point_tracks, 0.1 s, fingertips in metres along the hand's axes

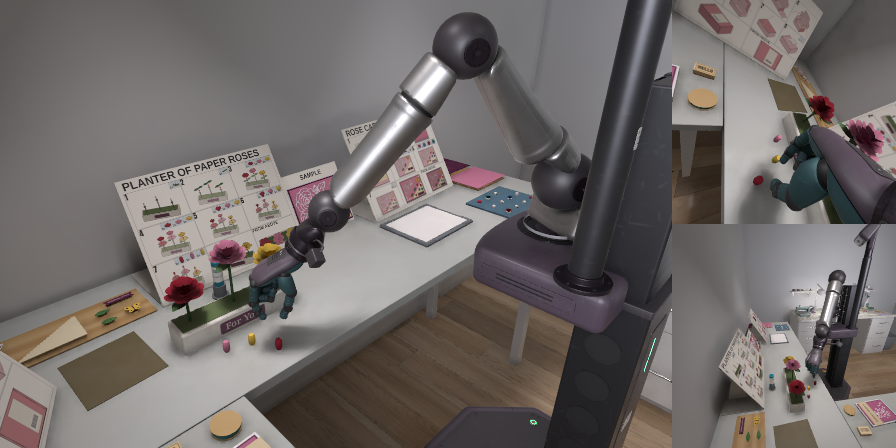R -122 174 928, 1 90 44, -100 4 -5, 13, tips 16 27 124, 16 66 125, 6 44 72, -10 40 63, -22 39 57. Base. Camera 645, -2 -90 -44
0: (267.5, 258.9, 0.876)
1: (280.5, 312.0, 0.929)
2: (263.4, 312.8, 0.928)
3 thumb: (0.016, 0.027, 0.124)
4 index: (0.016, 0.066, 0.125)
5 middle: (0.006, 0.044, 0.072)
6 ring: (-0.010, 0.040, 0.063)
7 little: (-0.022, 0.039, 0.057)
base: (0.000, 0.000, 0.000)

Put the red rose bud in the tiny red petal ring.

0: (270.8, 268.0, 0.879)
1: (283.7, 320.3, 0.932)
2: (266.7, 320.9, 0.931)
3 thumb: (0.015, 0.027, 0.124)
4 index: (0.015, 0.067, 0.125)
6 ring: (-0.010, 0.041, 0.064)
7 little: (-0.021, 0.039, 0.057)
